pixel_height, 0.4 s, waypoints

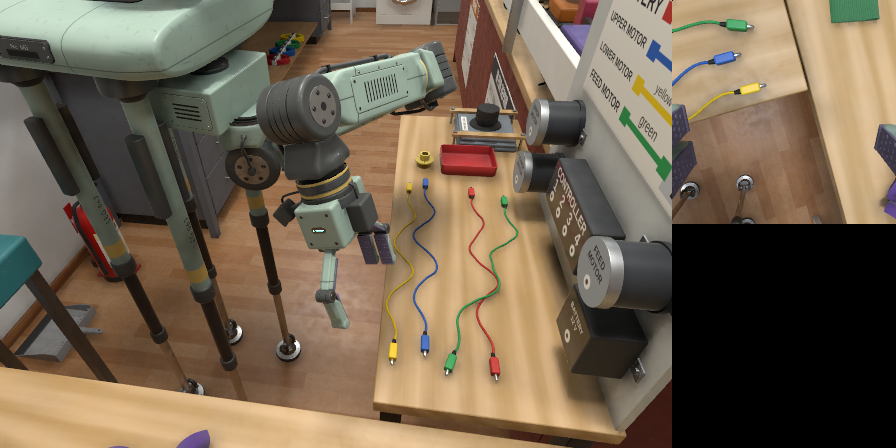R 20 433 367, 27 93 -24, -43 -11 -90, 120. Base. Camera 598, -2 65 76, 100 4 0

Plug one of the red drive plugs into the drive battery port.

R390229200514449503500 B500500500
